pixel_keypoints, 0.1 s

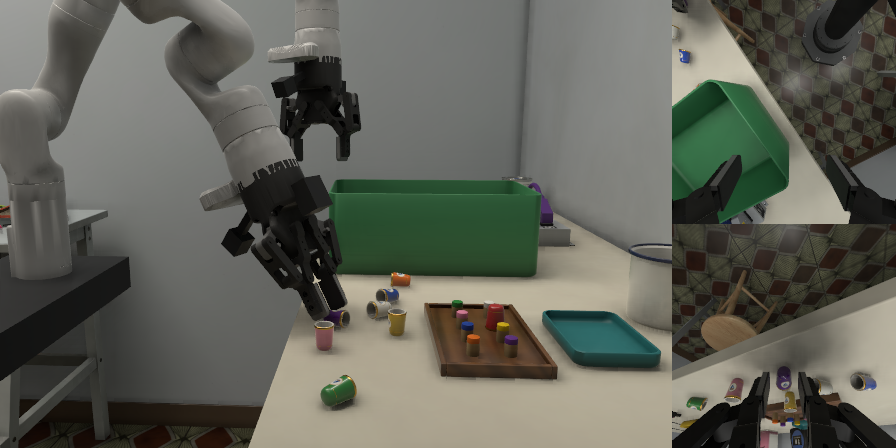R -15 76 659, 43 90 -9, 51 -16 84, 31. L -27 -113 952, 1 99 11, -80 -6 60, 85. Camera 232, 0 -98 -19

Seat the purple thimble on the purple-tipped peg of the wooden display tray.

R440465502478615514493603491 L481281500
